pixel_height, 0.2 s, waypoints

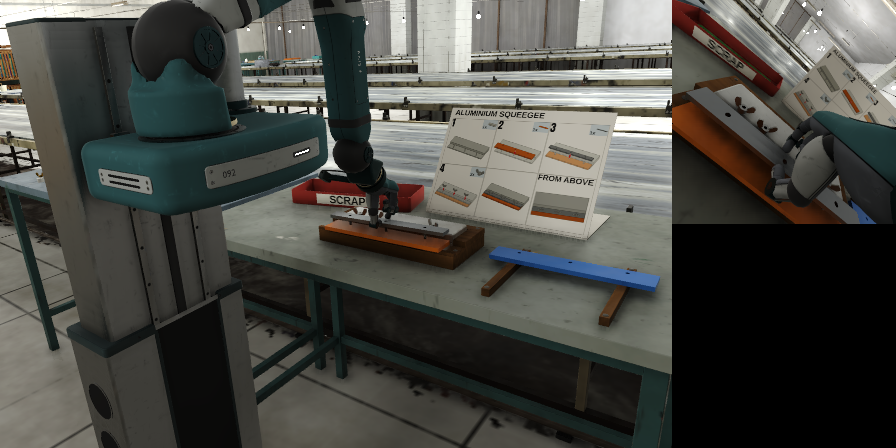R 86 395 1122, 5 99 12, 61 -12 78, 13, tips 18 27 107, 18 65 108, 6 45 63. Base. Camera 460, -2 33 94, 100 6 0

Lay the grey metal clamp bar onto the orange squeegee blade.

R384225059500500500487t500511494i502489495m500500500 B500500500
